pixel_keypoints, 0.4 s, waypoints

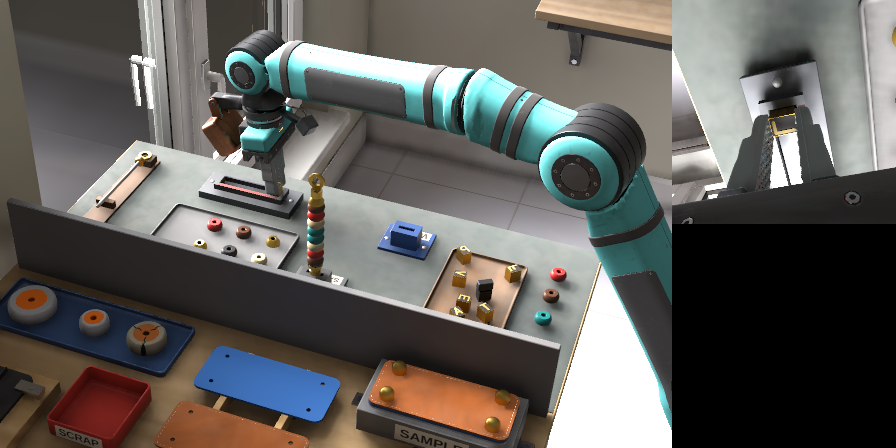R -102 -69 1879, 9 82 57, -35 56 -75, 19. Base. Camera 1127, 3 -80 -60

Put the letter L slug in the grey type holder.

R431347501443432499436447502 B500500500
